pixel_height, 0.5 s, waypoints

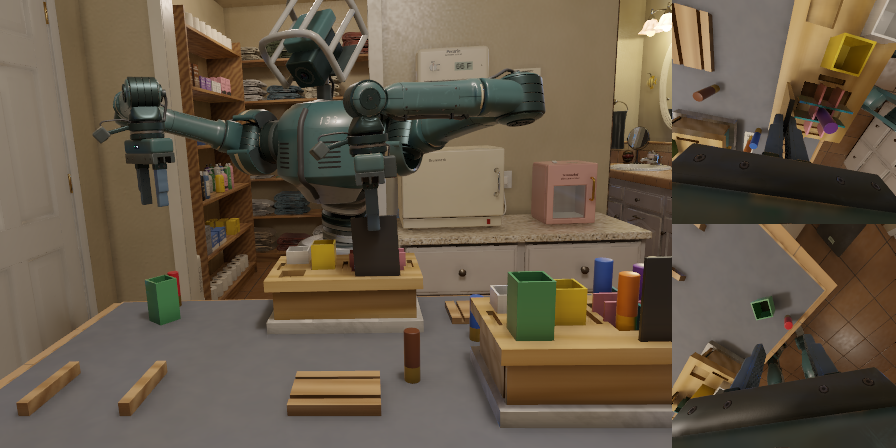R -372 120 990, 0 100 0, -75 0 66, 54. L 59 160 846, 4 100 1, 7 -1 100, 5. Base. Camera 365, -1 18 98, 100 4 0

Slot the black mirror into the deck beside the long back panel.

R154198245500500500500 L376228194500500506495 B500500500
